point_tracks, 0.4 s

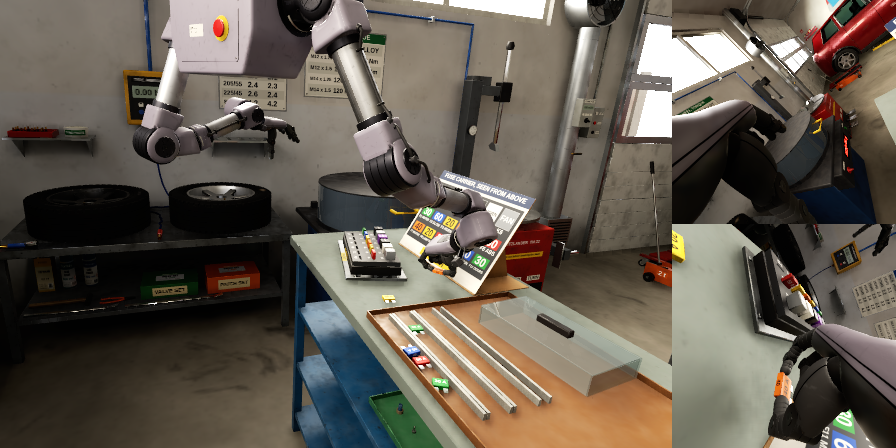R 290 135 1211, 17 75 63, -73 -34 59, 14, tips 15 26 108, 23 65 110, 5 44 67, -12 41 59, -27 39 54. L -185 -270 1514, 19 73 66, -67 59 -46, 96, tips 15 12 123, 26 -105 124, 5 -106 125, -16 -106 122, -40 -102 103. Base. Camera 508, 5 -95 -29
0: (437.1, 239.8, 1.135)
1: (443.1, 273.3, 1.201)
2: (432.6, 268.5, 1.221)
3: (0.015, 0.026, 0.108)
4: (0.023, 0.065, 0.110)
5: (0.005, 0.044, 0.067)
6: (-0.012, 0.041, 0.059)
7: (-0.027, 0.039, 0.054)
10: (272.6, 116.0, 1.435)
11: (270.4, 154.9, 1.487)
12: (294.2, 138.2, 1.540)
13: (0.015, 0.012, 0.123)
14: (0.026, -0.105, 0.124)
15: (0.005, -0.106, 0.125)
16: (-0.016, -0.106, 0.122)
17: (-0.040, -0.102, 0.103)
base: (0.000, 0.000, 0.000)

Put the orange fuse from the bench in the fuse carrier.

0: (439.3, 232.3, 1.127)
1: (447.1, 268.0, 1.185)
2: (436.6, 265.9, 1.201)
3: (0.016, 0.028, 0.107)
4: (0.023, 0.062, 0.109)
5: (0.005, 0.044, 0.066)
6: (-0.011, 0.041, 0.058)
